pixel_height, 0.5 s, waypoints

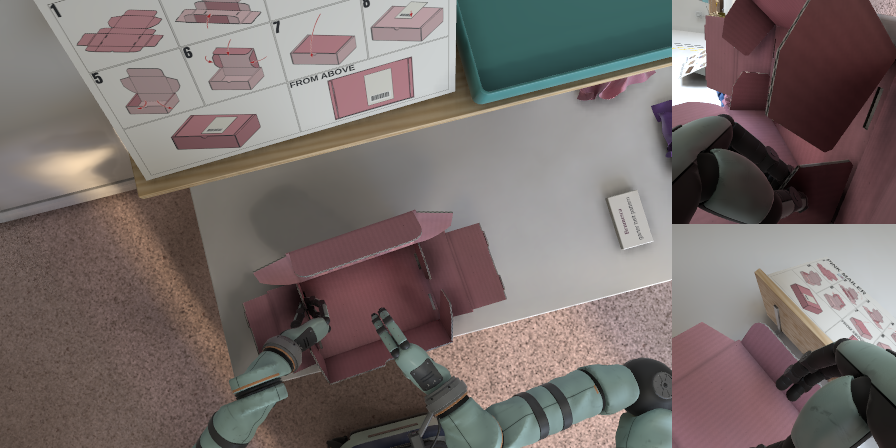R 79 986 -68, -37 71 59, -46 -70 55, 51, tips 13 7 104, 18 71 105, 4 72 105. L -52 1134 -40, -17 81 56, -95 1 -30, 0, tips 12 -33 104, 18 -41 105, 3 -42 105. Base. Camera 1184, 0 100 9, 100 0 0

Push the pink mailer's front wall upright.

R385372135486476480501t500499500i500501500m500500500 L305305040498500500500t506463476i497527483m501513492 B500500500
